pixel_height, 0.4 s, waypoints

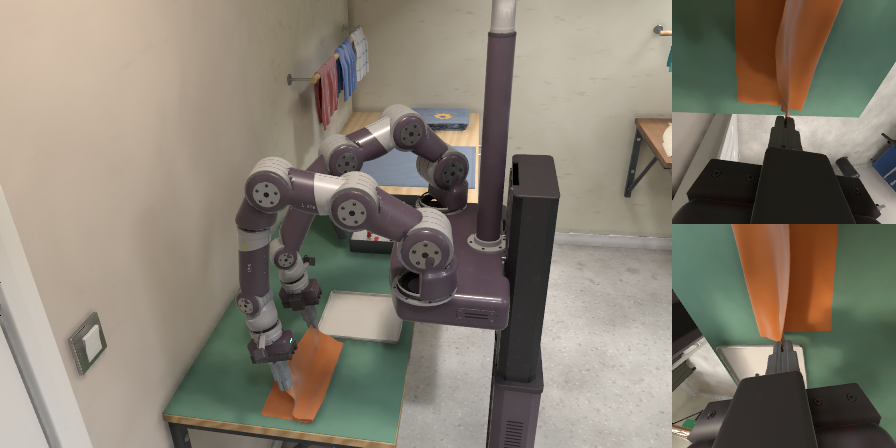R -114 948 1250, 25 97 4, -95 24 21, 2. L -168 943 1023, 22 97 -14, 95 -24 -20, 2. Base. Camera 1040, -3 47 88, 100 6 0

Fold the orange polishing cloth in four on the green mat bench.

R302331055499500493499 L273392060498500494503
